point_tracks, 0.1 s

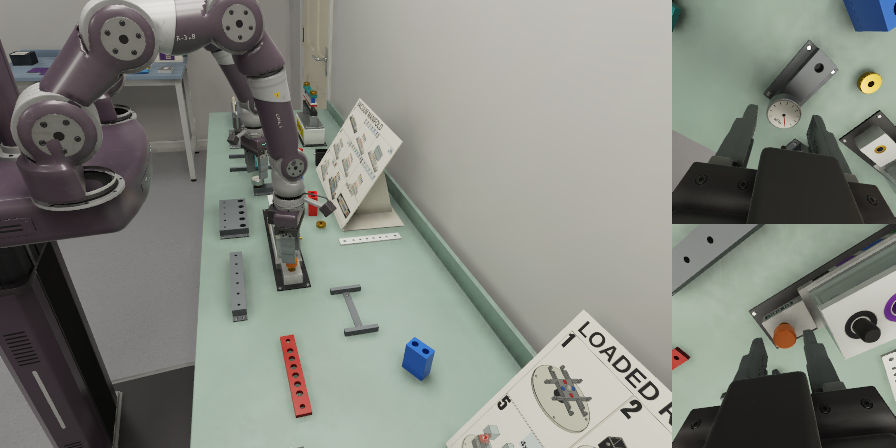R -104 63 937, -4 85 53, 11 -52 84, 43. L -255 -169 1316, -4 85 53, 69 40 -60, 58. Base. Camera 1436, 4 -85 -53
0: (288.7, 205.0, 0.874)
1: (287.1, 258.5, 0.911)
2: (292.7, 242.6, 0.964)
10: (253.7, 134.8, 1.253)
11: (263.2, 174.6, 1.293)
12: (249.3, 166.7, 1.339)
base: (0.000, 0.000, 0.000)

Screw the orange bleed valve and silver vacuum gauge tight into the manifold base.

0: (288.9, 210.6, 0.881)
1: (287.3, 263.4, 0.918)
2: (292.8, 247.4, 0.971)
10: (254.0, 139.5, 1.261)
11: (263.5, 178.9, 1.301)
12: (249.6, 170.9, 1.347)
